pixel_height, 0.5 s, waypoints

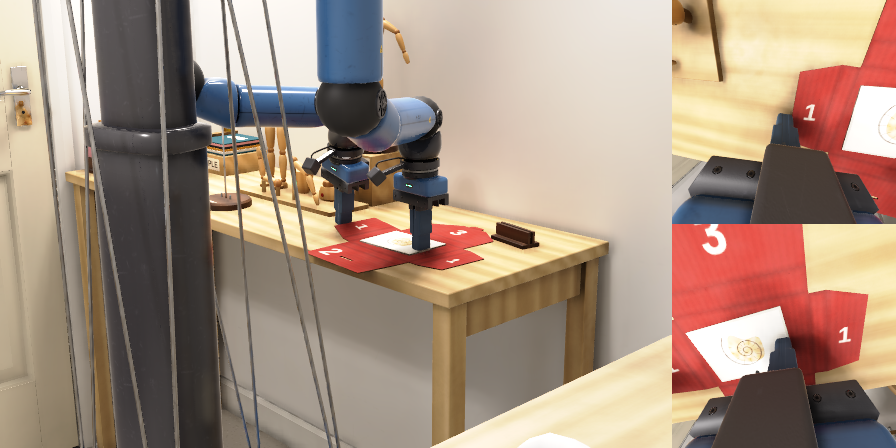R 143 453 1602, 2 100 1, 59 0 -81, 0. L 6 443 1756, -4 98 20, 54 19 -82, 0. Base. Camera 470, -1 25 97, 100 2 0

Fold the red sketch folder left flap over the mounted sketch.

R420243013501500500500 L346204054517489479500 B500500500
